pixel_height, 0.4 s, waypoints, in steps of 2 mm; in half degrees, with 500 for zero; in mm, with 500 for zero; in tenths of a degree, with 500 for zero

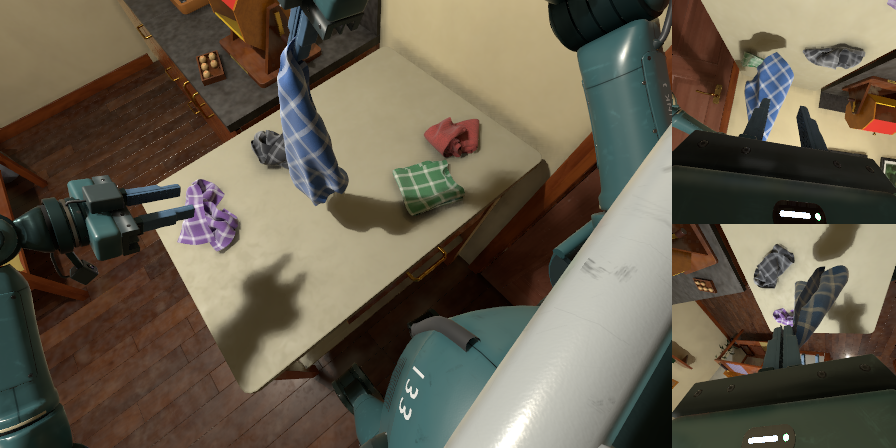R -70 254 374, -37 91 19, 52 37 -77, 2. L -282 398 241, 63 57 53, -63 -2 78, 39. Base. Camera 1505, -8 90 43, 100 9 0

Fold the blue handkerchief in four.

R298045625500500500501 L201208532504506496500 B500500500
